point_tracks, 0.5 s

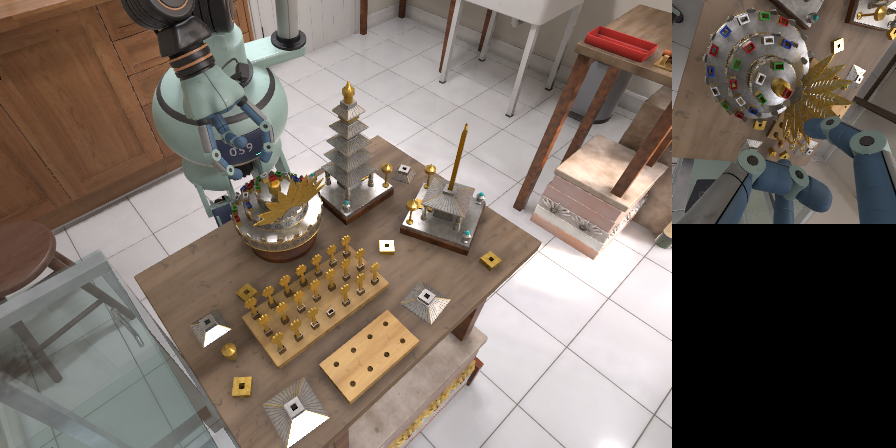R -147 -103 668, 35 78 52, 55 28 -79, 44, tips 0 29 102, 26 15 147, -26 15 147. Base. Camera 655, -3 -65 -76
0: (207.2, 89.8, 0.606)
1: (237.5, 156.9, 0.693)
2: (252.3, 163.1, 0.643)
3: (0.000, 0.029, 0.102)
4: (0.026, 0.015, 0.147)
5: (-0.026, 0.015, 0.147)
base: (0.000, 0.000, 0.000)

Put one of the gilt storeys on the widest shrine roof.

0: (164.4, 164.8, 0.632)
1: (205.3, 221.4, 0.713)
2: (223.5, 221.3, 0.667)
4: (0.027, 0.014, 0.147)
